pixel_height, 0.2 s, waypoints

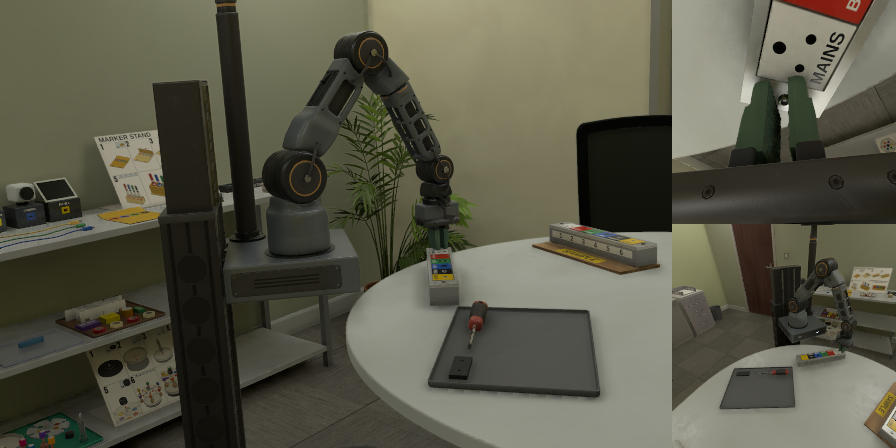R 229 421 1753, 2 100 0, -94 2 -34, 10. Base. Camera 483, -1 20 98, 100 7 0

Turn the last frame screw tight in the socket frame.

R438243061500500500520 B500500500
